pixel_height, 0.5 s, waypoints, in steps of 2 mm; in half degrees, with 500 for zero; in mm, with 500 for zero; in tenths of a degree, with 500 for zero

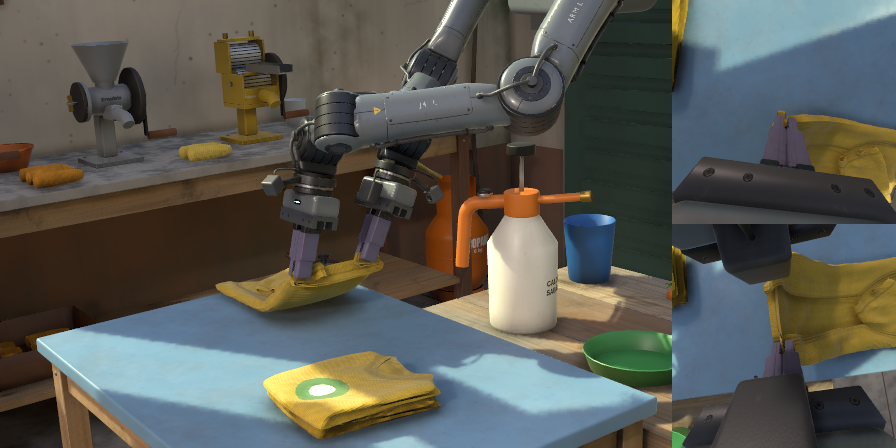R 26 451 1597, -37 89 -26, -57 0 82, 5. L -82 454 1528, -21 97 -15, -56 0 83, 4. Base. Camera 1337, -1 24 97, 100 6 0

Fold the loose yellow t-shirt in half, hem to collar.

R358234456500500500495 L291250454500500500496 B500500500
